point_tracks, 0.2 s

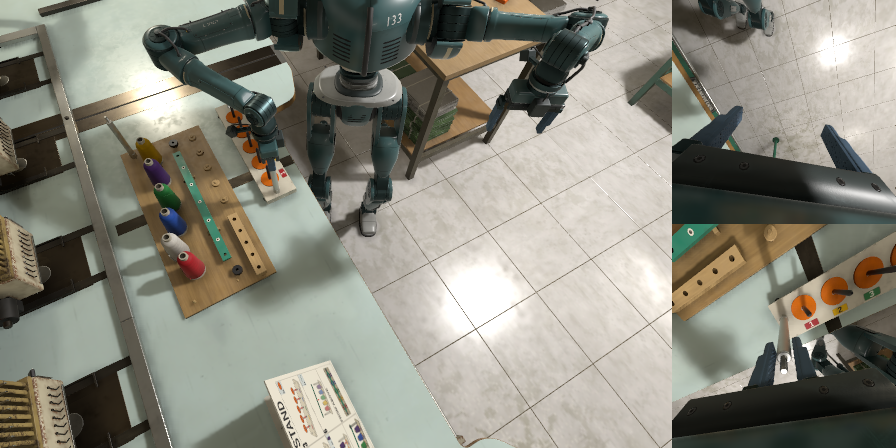R -187 -176 1085, -3 46 89, -24 -87 44, 24. L 428 -234 900, -3 46 89, 100 5 1, 110. Base. Camera 1068, 3 -46 -89
0: (264.4, 133.9, 0.978)
1: (271.4, 167.8, 1.076)
2: (268.9, 155.7, 1.095)
10: (540.2, 86.0, 0.793)
11: (541.5, 126.5, 0.901)
12: (487.4, 123.8, 0.900)
base: (0.000, 0.000, 0.000)

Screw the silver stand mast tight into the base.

0: (264.4, 133.9, 0.979)
1: (271.5, 168.6, 1.074)
2: (268.8, 154.8, 1.096)
